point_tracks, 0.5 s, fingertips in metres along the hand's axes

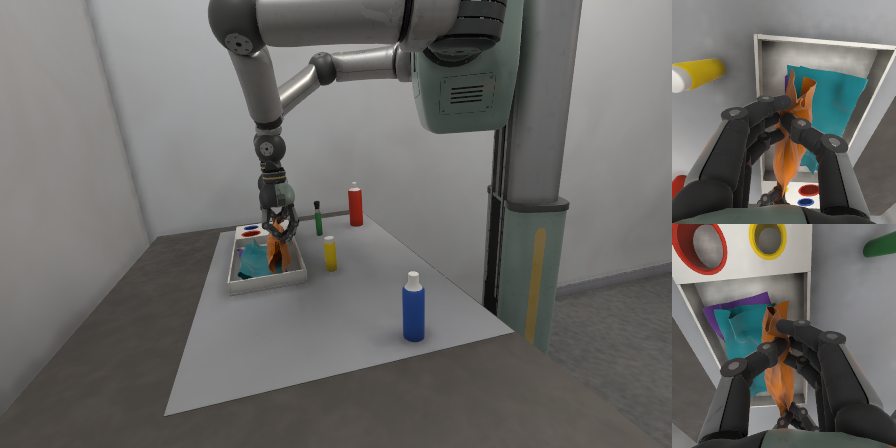R -185 -23 1051, 9 95 31, 97 -15 19, 0, tips 0 -5 143, 23 1 144, 0 12 148, -23 3 145. L -145 32 892, 8 95 29, -97 14 -19, 0, tips 0 5 143, 23 -1 144, 0 -12 147, -23 -4 145. Base. Camera 394, -8 -95 -30
0: (271.4, 178.7, 1.015)
1: (273.7, 216.3, 1.050)
2: (280.0, 215.4, 1.053)
3 thumb: (0.000, -0.005, 0.143)
4 index: (0.023, 0.001, 0.144)
5 middle: (0.000, 0.012, 0.148)
6 ring: (-0.023, 0.003, 0.145)
10: (275.5, 191.3, 0.857)
11: (277.8, 235.4, 0.890)
12: (285.2, 234.3, 0.894)
13 thumb: (0.000, 0.005, 0.143)
14 index: (0.023, -0.001, 0.144)
15 middle: (0.000, -0.012, 0.147)
16 ring: (-0.023, -0.004, 0.145)
base: (0.000, 0.000, 0.000)

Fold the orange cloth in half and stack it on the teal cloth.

0: (260.3, 193.9, 1.019)
1: (262.9, 231.0, 1.054)
2: (269.3, 230.0, 1.058)
3 thumb: (0.000, 0.005, 0.138)
5 middle: (0.000, 0.001, 0.144)
6 ring: (-0.023, 0.001, 0.144)
10: (263.0, 208.2, 0.861)
11: (265.6, 251.4, 0.894)
12: (273.0, 250.3, 0.898)
13 thumb: (0.000, -0.004, 0.139)
15 middle: (0.000, 0.000, 0.144)
16 ring: (-0.023, -0.001, 0.144)
